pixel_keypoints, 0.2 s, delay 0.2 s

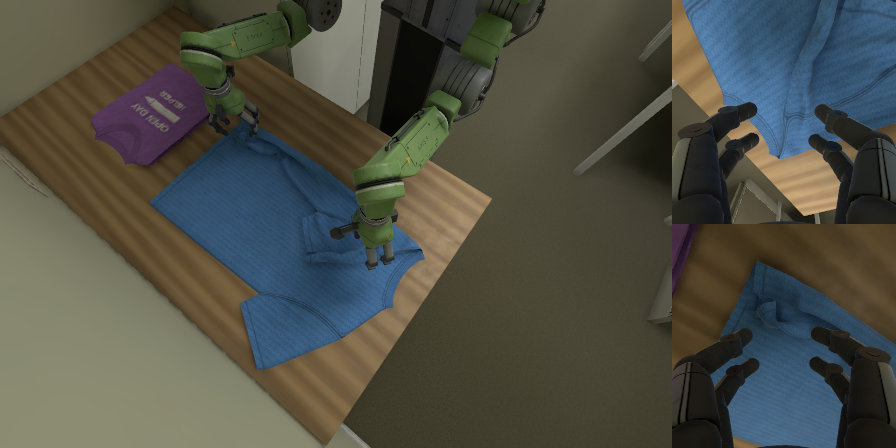R -267 -267 932, 4 33 94, 100 6 -6, 59, tips 18 -39 147, 18 36 147, -18 36 147, -18 -36 147. L 80 52 780, 4 47 88, -31 -83 46, 58, tips 18 39 147, 18 -35 147, -18 -35 147, -18 36 147. Base. Camera 1576, 1 -41 -91

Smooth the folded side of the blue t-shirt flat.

R387311516388358509413352518t500505499i500499500m500499500r500502500 L546499520545515515548557517t500497499i500499500m500500500r500500500
